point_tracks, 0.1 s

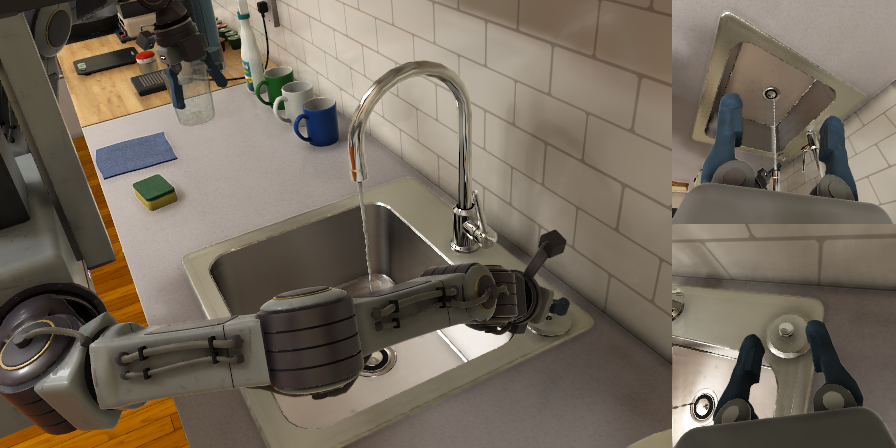R 287 105 901, 60 12 79, 74 30 -60, 40. L -233 -227 1101, 27 81 51, 73 -52 44, 72. Base. Camera 1599, -12 -83 -55
0: (506.8, 295.8, 0.806)
1: (520.6, 290.3, 0.920)
2: (560.5, 306.2, 0.883)
10: (170.7, 21.9, 1.040)
11: (220.7, 78.9, 1.122)
12: (176.4, 102.1, 1.081)
base: (0.000, 0.000, 0.000)

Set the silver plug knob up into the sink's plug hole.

0: (511.7, 301.3, 0.831)
1: (524.5, 295.2, 0.944)
2: (563.5, 310.9, 0.908)
10: (170.7, 21.9, 1.040)
11: (220.7, 78.8, 1.122)
12: (176.4, 102.0, 1.081)
